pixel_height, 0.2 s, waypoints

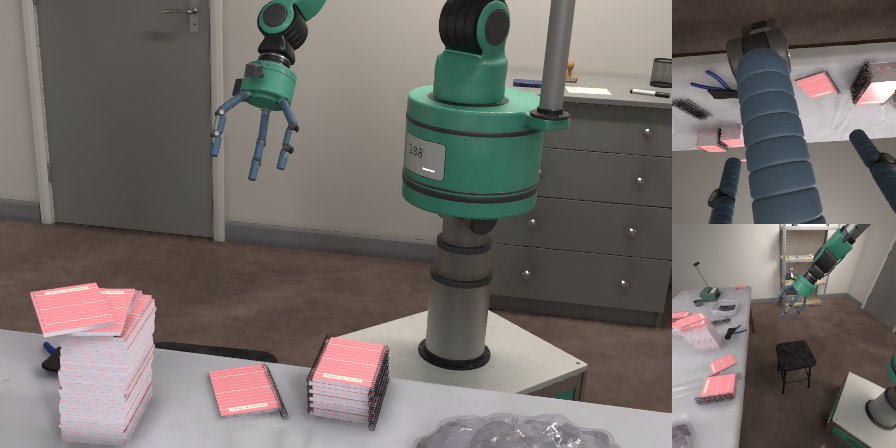R -147 470 1549, -17 81 -56, 86 41 32, 128. Camera 718, 1 35 94, 100 -3 0

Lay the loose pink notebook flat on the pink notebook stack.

R245185230497483509500
